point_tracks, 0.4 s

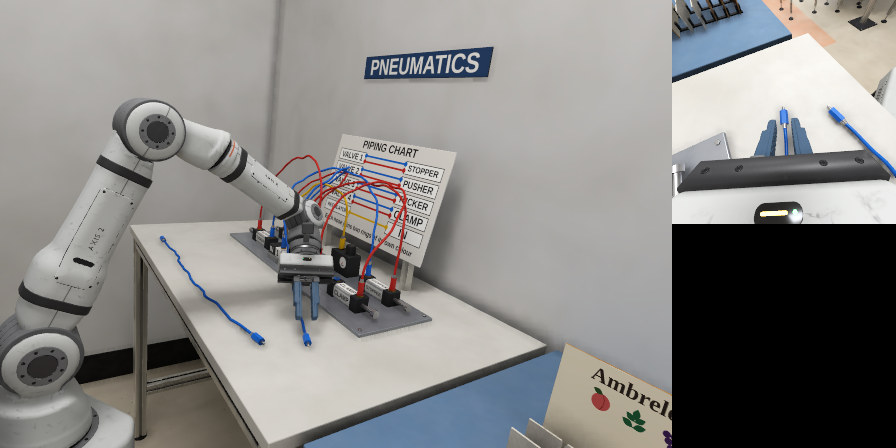R -58 175 843, 6 84 -53, -97 -6 -21, 20. Base. Camera 1240, 11 -97 -24
0: (304.2, 257.9, 0.907)
1: (315.8, 312.3, 0.847)
2: (295.4, 311.8, 0.839)
base: (0.000, 0.000, 0.000)

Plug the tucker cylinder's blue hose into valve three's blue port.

0: (304.4, 273.8, 0.888)
1: (316.8, 330.4, 0.827)
2: (295.9, 330.2, 0.818)
